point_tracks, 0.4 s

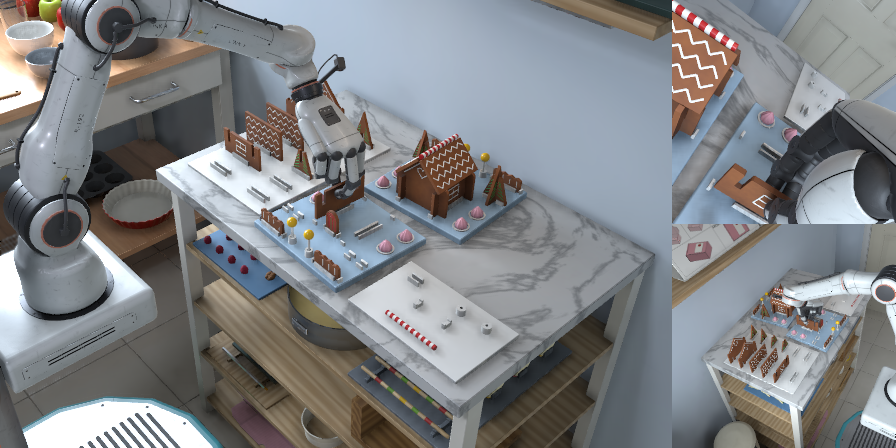R 9 -79 1666, -1 80 60, 62 48 -62, 2, tips 22 55 177, 34 78 178, 9 79 178, -14 61 79, -31 59 72. Base. Camera 1031, 1 -79 -61
0: (340.0, 134.5, 1.594)
1: (335.8, 182.3, 1.673)
2: (342.5, 187.1, 1.660)
3: (0.022, 0.055, 0.177)
4: (0.034, 0.078, 0.178)
5: (0.009, 0.079, 0.178)
6: (-0.014, 0.061, 0.079)
7: (-0.031, 0.059, 0.072)
base: (0.000, 0.000, 0.000)

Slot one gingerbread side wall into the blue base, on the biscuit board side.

0: (339.9, 138.8, 1.601)
1: (336.0, 186.4, 1.679)
2: (342.0, 190.8, 1.667)
3: (0.023, 0.067, 0.173)
4: (0.032, 0.071, 0.176)
5: (0.009, 0.074, 0.175)
6: (-0.015, 0.060, 0.079)
7: (-0.030, 0.059, 0.073)
